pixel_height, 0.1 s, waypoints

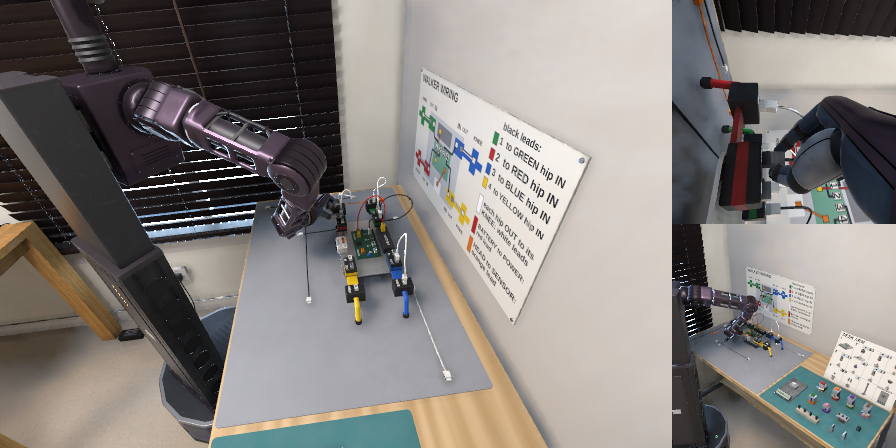R -28 537 780, 82 54 19, 6 -41 91, 3, tips 9 28 104, 13 50 106, 6 38 52, -9 36 47, -19 35 43. Base. Camera 646, -5 60 80, 100 8 0

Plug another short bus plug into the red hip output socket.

R339211109499499500505t502497500i500504500m500500502r500499501l500500500 B500500500
